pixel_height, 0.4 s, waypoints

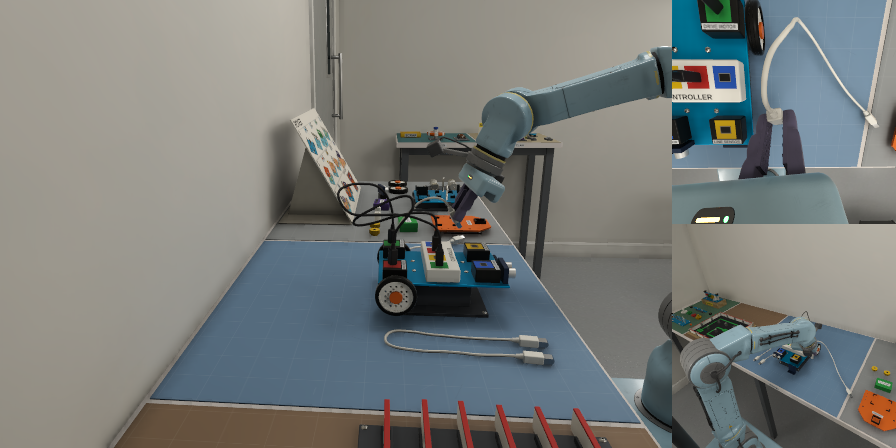R 221 251 918, -44 90 5, -10 -11 99, 14. Base. Camera 376, 0 29 96, 100 1 0

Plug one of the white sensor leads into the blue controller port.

R448210136493510534486
